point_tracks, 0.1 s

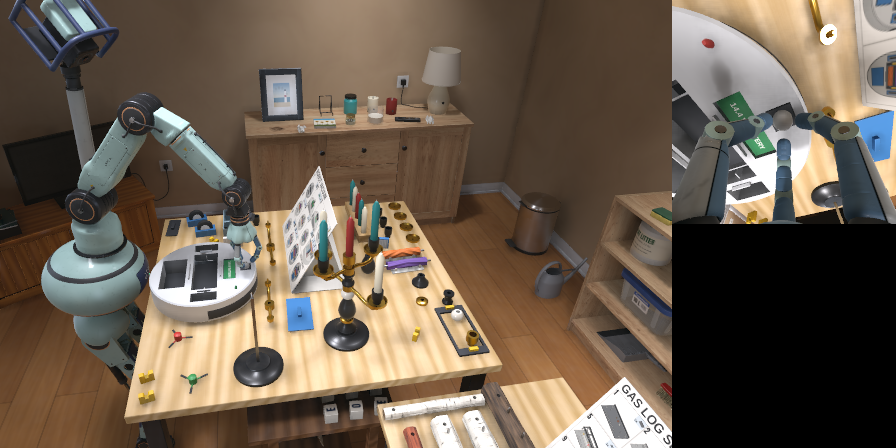R -302 119 1627, 0 85 53, 74 36 -57, 30, tips 0 -23 147, 20 12 147, -20 11 147. Base. Camera 1080, 2 -85 -53
0: (240.2, 228.3, 1.564)
1: (239.2, 255.8, 1.642)
2: (248.8, 261.8, 1.613)
3: (0.000, -0.023, 0.147)
4: (0.020, 0.012, 0.147)
5: (-0.020, 0.011, 0.147)
base: (0.000, 0.000, 0.000)

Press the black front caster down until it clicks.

0: (240.3, 227.1, 1.560)
1: (240.1, 255.3, 1.636)
2: (247.9, 260.2, 1.612)
3: (0.000, -0.018, 0.147)
4: (0.015, 0.009, 0.147)
5: (-0.015, 0.008, 0.147)
